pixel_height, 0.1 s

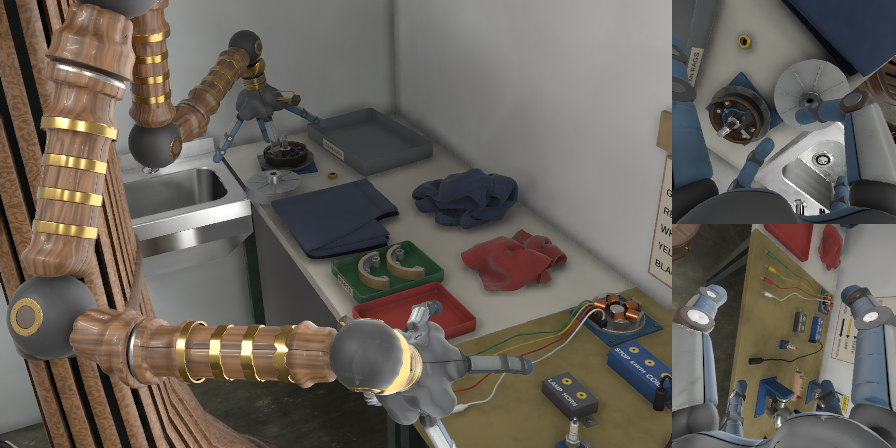R 115 757 883, 40 68 61, 91 -37 -19, 195, tips 0 -110 179, 109 0 179, 0 109 179, -109 0 179. L -215 849 1952, 13 99 10, 32 6 -95, 48, tips 0 34 165, 146 0 158, 0 -34 164, -146 0 157. Base. Camera 962, -3 49 87, 100 5 0

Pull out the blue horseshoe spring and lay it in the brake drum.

R447381205500500500500 L273139118501533505480t500490497i499500500m500511499r500500500 B500500500
